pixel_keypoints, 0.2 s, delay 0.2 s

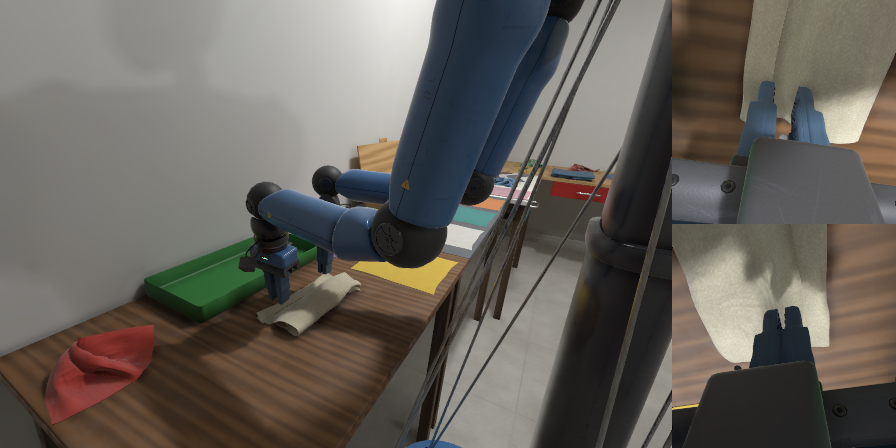R -29 111 898, -4 95 32, -84 -21 50, 4. L -126 156 777, 4 90 43, 84 21 -50, 16. Base. Camera 456, 4 -95 -32

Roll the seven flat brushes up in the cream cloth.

R484503514488570512478565516 L443527548449603535440597527 B500500500
